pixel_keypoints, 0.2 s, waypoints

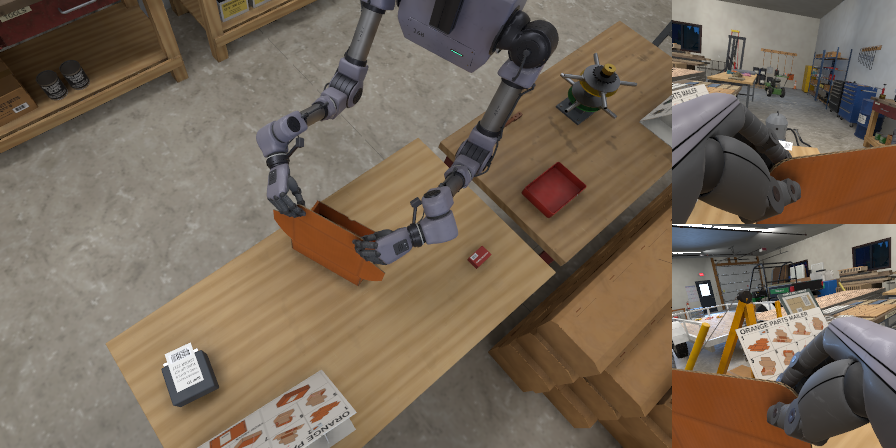R -95 -39 1228, 58 73 36, -38 64 -67, 0, tips 16 42 124, 21 56 125, 5 53 126, -11 50 121, -29 50 110. L 63 49 1194, -77 0 64, 54 -53 65, 0, tips 16 -42 123, 21 -56 126, 5 -53 125, -11 -49 121, -29 -50 110. Base. Camera 2190, 5 -43 -90

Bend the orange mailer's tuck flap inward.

R442424512468473507466478506t503527487i499483493m500491496r500499500l500500500 L562521513525520509521525507t503475487i499518492m500506497r500502499l500500500 B500500500
